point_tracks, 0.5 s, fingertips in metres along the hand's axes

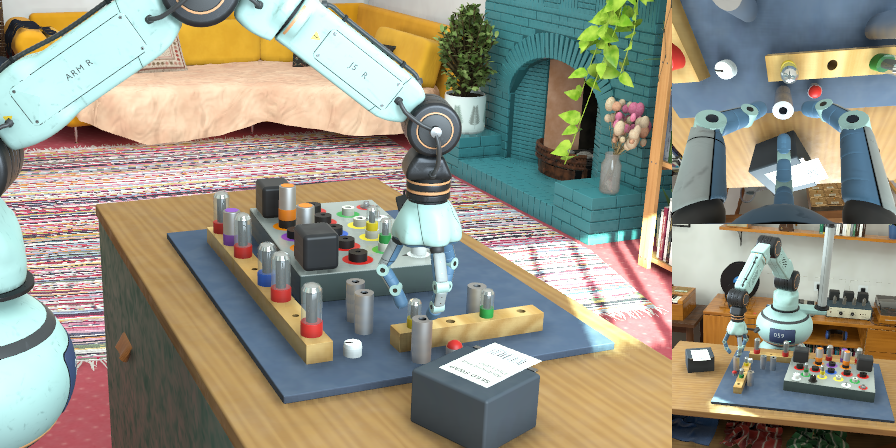R 123 107 1444, -1 95 31, 98 8 -21, 46, tips 0 -31 146, 27 16 146, -27 15 147. Base. Camera 646, 1 -95 -31
0: (426.1, 218.0, 1.407)
1: (399.7, 297.7, 1.451)
2: (446.6, 301.9, 1.437)
3 thumb: (0.000, -0.031, 0.146)
4 index: (0.027, 0.016, 0.146)
5 middle: (-0.027, 0.015, 0.147)
base: (0.000, 0.000, 0.000)

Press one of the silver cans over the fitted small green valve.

0: (424.1, 235.2, 1.415)
1: (397.9, 313.9, 1.459)
2: (444.5, 318.3, 1.446)
5 middle: (-0.028, 0.016, 0.146)
